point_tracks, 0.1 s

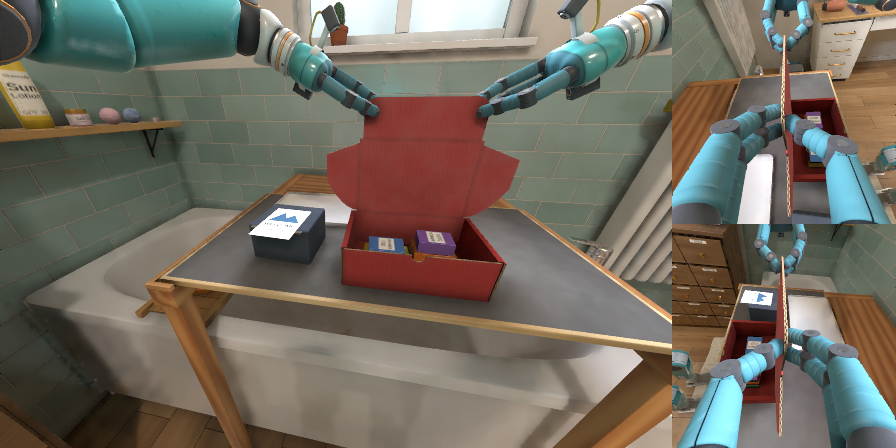R 240 -184 358, -84 34 43, 17 -58 80, 0, tips 0 -7 145, 12 9 146, -12 6 146. L 60 -199 386, 87 47 15, -18 57 -80, 0, tips 0 8 145, 12 -8 147, -12 -6 146. Base. Head 4 27. Camera 281, 0 -89 -46
0: (583.1, 58.7, 0.307)
1: (487.2, 108.9, 0.350)
2: (482.6, 106.9, 0.366)
3: (0.000, -0.007, 0.145)
4: (0.012, 0.009, 0.146)
5: (-0.012, 0.006, 0.146)
10: (308.1, 67.5, 0.369)
11: (369.5, 108.4, 0.378)
12: (370.1, 106.5, 0.394)
13: (0.000, 0.008, 0.145)
14: (0.012, -0.008, 0.147)
15: (-0.012, -0.006, 0.146)
base: (0.000, 0.000, 0.000)
head: (0.068, 0.476)

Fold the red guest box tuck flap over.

0: (585.3, 61.5, 0.302)
1: (486.3, 112.0, 0.349)
2: (482.2, 108.7, 0.364)
3: (0.000, 0.010, 0.135)
4: (0.012, -0.007, 0.139)
5: (-0.012, -0.006, 0.140)
10: (306.9, 69.7, 0.363)
11: (369.3, 111.3, 0.377)
12: (370.0, 108.3, 0.392)
13: (0.000, -0.010, 0.136)
14: (0.012, 0.005, 0.140)
15: (-0.012, 0.007, 0.140)
